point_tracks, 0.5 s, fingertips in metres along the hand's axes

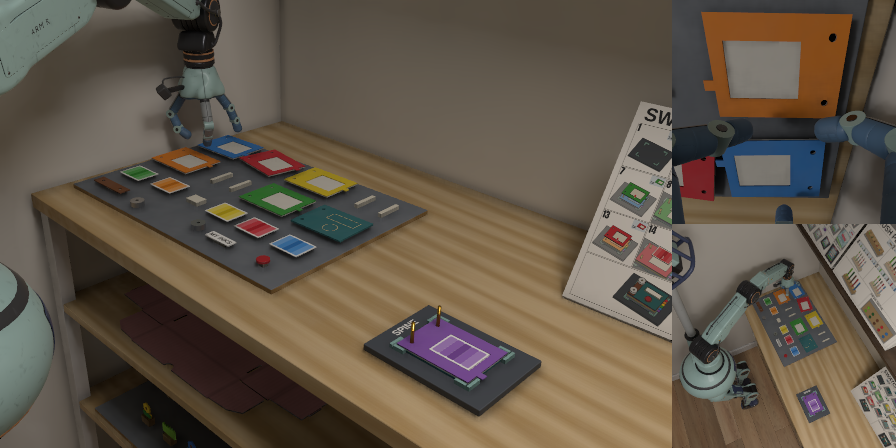R -266 -174 1531, -1 89 45, -31 -43 85, 90, tips 0 -36 137, 31 18 137, -76 44 144. Base. Camera 580, 2 -90 -44
0: (199.4, 78.8, 1.477)
1: (208.0, 146.2, 1.484)
2: (199.0, 128.1, 1.578)
3 thumb: (0.000, -0.036, 0.137)
4 index: (0.031, 0.018, 0.137)
5 middle: (-0.076, 0.044, 0.144)
base: (0.000, 0.000, 0.000)

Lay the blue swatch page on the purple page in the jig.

0: (208.8, 79.3, 1.483)
1: (221.3, 145.9, 1.494)
2: (210.7, 127.6, 1.585)
4 index: (0.030, 0.017, 0.137)
